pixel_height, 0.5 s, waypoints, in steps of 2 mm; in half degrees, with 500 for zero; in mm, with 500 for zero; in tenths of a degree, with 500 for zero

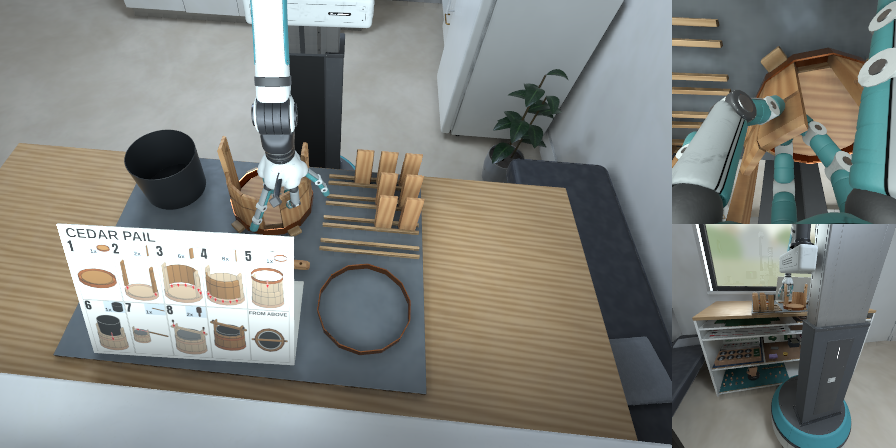R -104 751 574, 0 100 -1, -54 1 84, 8, tips 0 -12 147, 100 -32 140, 7 9 147, -7 9 146, -89 -29 145. Base. Camera 1704, 1 83 56, 100 -2 0

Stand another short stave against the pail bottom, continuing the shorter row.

R286198477500500500504t500498500i501500499m501502500r499502500l500500500 B500500500
